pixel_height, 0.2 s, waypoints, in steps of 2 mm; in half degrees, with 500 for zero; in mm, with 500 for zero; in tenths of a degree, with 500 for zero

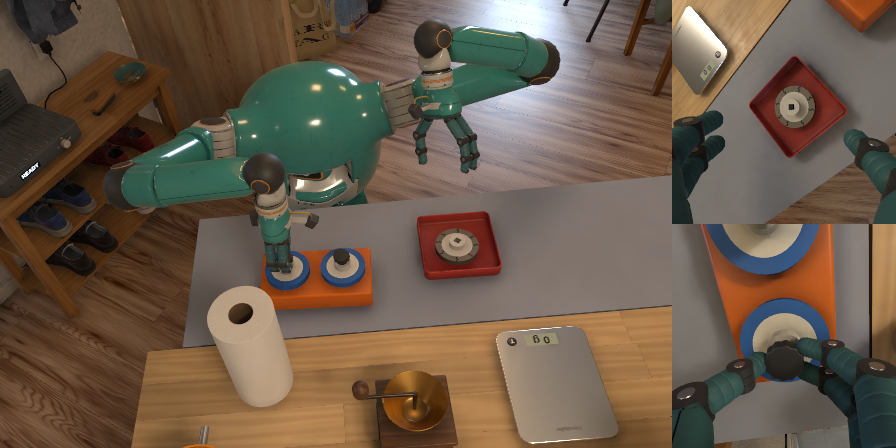R -188 974 784, 0 100 1, -10 1 -99, 22, tips 0 -21 144, 12 18 146, -12 17 146. L 143 864 920, 8 88 -47, -67 39 63, 101, tips 0 60 145, 12 -58 147, -12 -59 147. Base. Camera 1980, -6 75 66, 100 9 0

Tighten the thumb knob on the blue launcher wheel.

R283256503500557500485t500526487i500479492m500480492 L444159558500500500501t500500500i500500500m500500500 B500500500
